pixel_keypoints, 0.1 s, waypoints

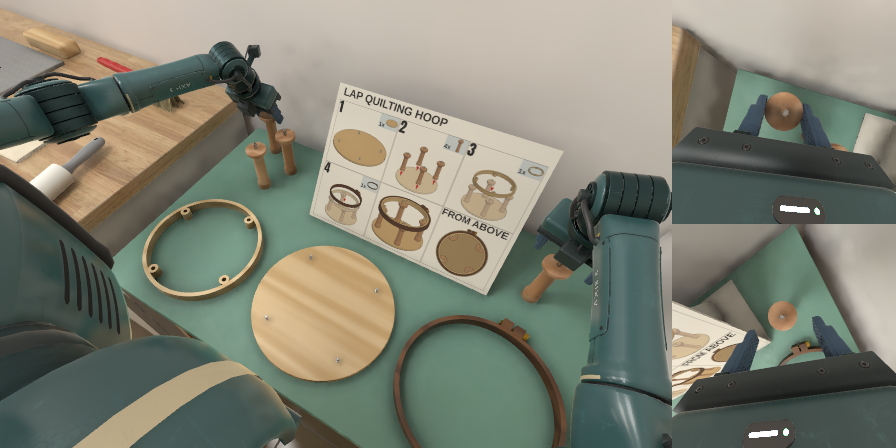R 372 57 571, 27 39 88, 65 60 -46, 76. L -168 -275 896, 21 20 96, 90 35 -27, 46. Base. Camera 658, -1 -61 -80

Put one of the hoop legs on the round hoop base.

R754510499700523499756581499 L409283476441331480422322478 B500500500
